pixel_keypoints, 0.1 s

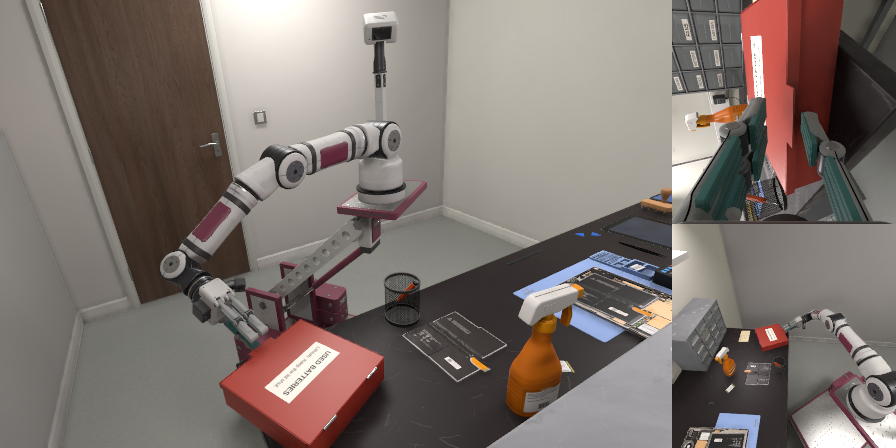R -168 229 753, 76 51 -40, -23 78 58, 30. Camera 1413, -8 -92 -38

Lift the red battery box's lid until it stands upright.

R383617492422659491420682491
